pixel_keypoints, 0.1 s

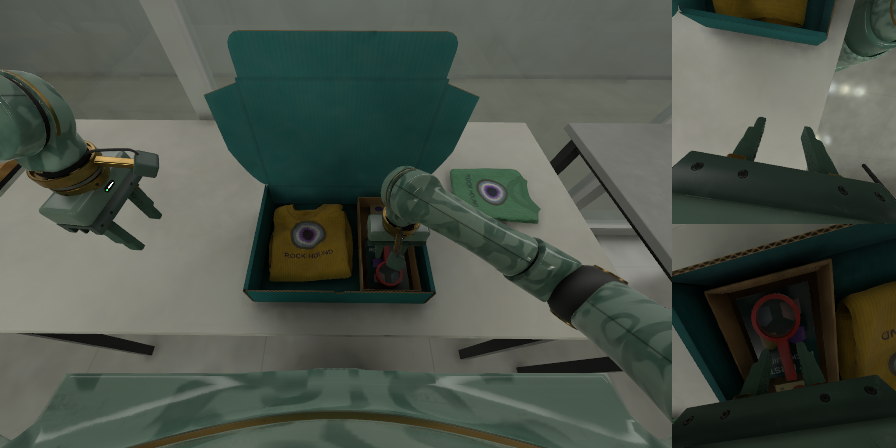R 118 64 580, 0 53 85, -100 0 1, 35. L -319 6 425, 0 54 84, -10 84 -54, 50. Base. Head 0 57. Camera 565, 0 -54 -84

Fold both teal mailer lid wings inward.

R567485445567532456542531455 L249429499 B500500500 E500499
